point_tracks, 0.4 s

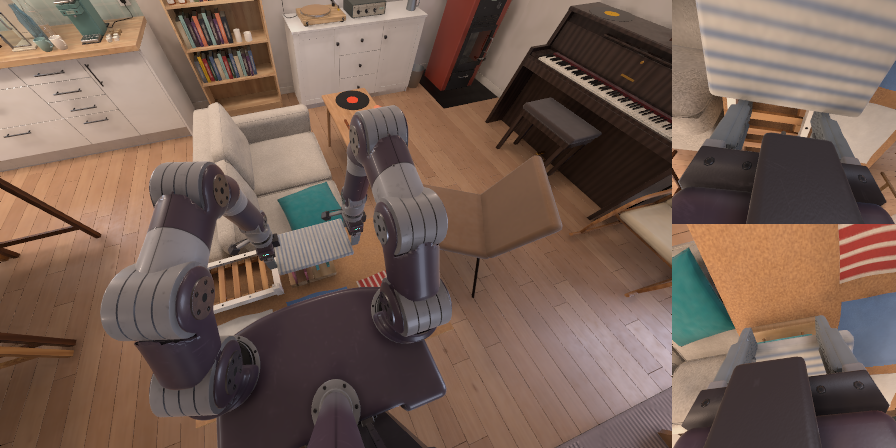R 55 34 862, 1 53 85, 30 81 -51, 72. L -231 113 821, -1 53 85, 30 81 -51, 72. Base. Camera 944, 0 -52 -85
0: (351.3, 214.0, 0.761)
1: (345.8, 222.1, 0.886)
2: (353.9, 242.5, 0.839)
10: (261.6, 238.7, 0.720)
11: (272.5, 266.4, 0.798)
12: (268.4, 243.8, 0.845)
base: (0.000, 0.000, 0.000)

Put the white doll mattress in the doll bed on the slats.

0: (350.3, 214.3, 0.760)
1: (344.6, 222.4, 0.885)
2: (352.7, 242.8, 0.839)
10: (262.5, 238.1, 0.720)
11: (273.7, 265.6, 0.799)
12: (269.6, 243.1, 0.845)
base: (0.001, 0.017, 0.000)
